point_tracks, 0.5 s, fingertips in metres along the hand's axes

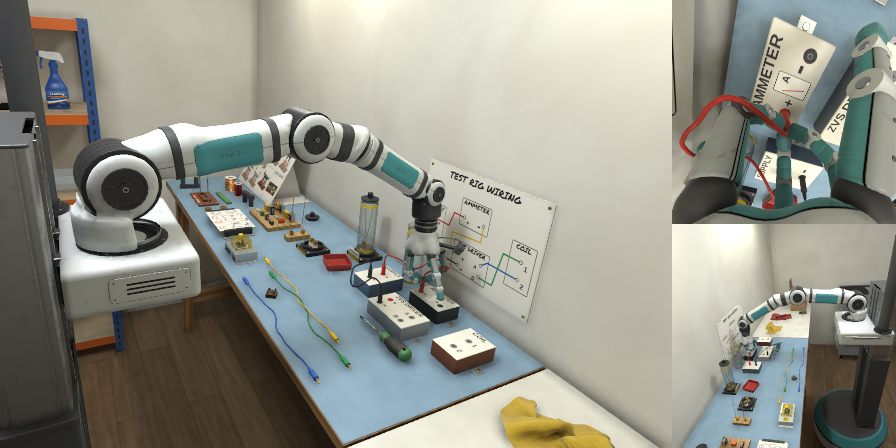R 236 155 1277, 1 95 32, -100 -2 7, 5, tips 0 -11 134, 103 -34 137, 8 9 134, -5 7 133, -103 -34 137. Base. Camera 665, 7 -93 -36
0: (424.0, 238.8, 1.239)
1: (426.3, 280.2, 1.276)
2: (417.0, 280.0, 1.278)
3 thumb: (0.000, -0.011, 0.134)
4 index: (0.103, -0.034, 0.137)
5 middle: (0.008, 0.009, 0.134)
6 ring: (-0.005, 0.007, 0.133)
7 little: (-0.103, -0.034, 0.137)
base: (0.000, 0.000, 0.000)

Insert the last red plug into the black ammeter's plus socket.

0: (422.5, 244.5, 1.245)
1: (423.8, 285.5, 1.282)
2: (416.4, 285.3, 1.284)
3 thumb: (0.000, 0.005, 0.120)
4 index: (0.092, -0.030, 0.144)
5 middle: (-0.003, -0.004, 0.121)
6 ring: (0.003, -0.005, 0.121)
7 little: (-0.098, -0.032, 0.140)
